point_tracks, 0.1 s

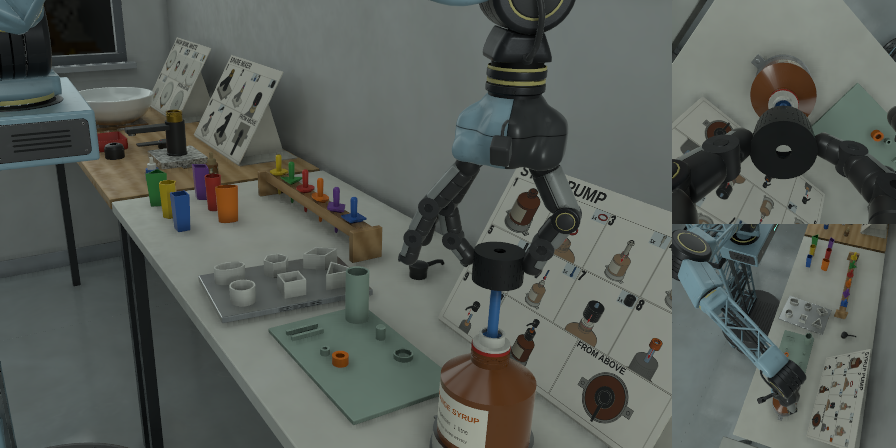R 181 31 779, -1 94 35, -93 -14 35, 48, tips 0 -37 175, 30 95 176, 0 35 178, -30 95 176. Camera 576, 0 -93 -36
0: (508.6, 145.1, 0.737)
1: (529.9, 255.3, 0.767)
2: (467.8, 246.0, 0.791)
3: (0.000, -0.037, 0.175)
4: (0.030, 0.095, 0.176)
5: (0.000, 0.035, 0.178)
6: (-0.030, 0.095, 0.176)

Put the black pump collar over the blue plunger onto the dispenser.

0: (507.1, 157.9, 0.739)
1: (521.5, 266.1, 0.772)
2: (473.2, 258.6, 0.791)
3: (0.000, -0.023, 0.172)
4: (0.030, 0.094, 0.176)
5: (0.000, 0.012, 0.172)
